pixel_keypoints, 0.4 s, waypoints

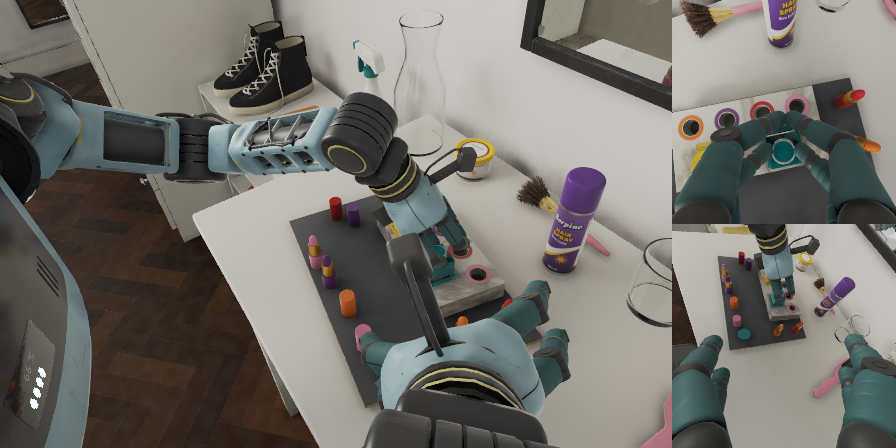R 92 89 360, 24 -4 97, 91 -34 -24, 112, tips 19 -66 131, 19 66 131, -19 66 131, -19 -66 131. L 151 26 651, 57 55 61, 12 68 -73, 0, tips 19 8 131, 19 -6 130, -19 -19 131, -19 18 131. Camera 572, -10 -72 -69

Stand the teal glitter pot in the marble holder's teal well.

R623772500540710500710636500 L568459511612542511608527511t500498499i500504499m500505498r500495498
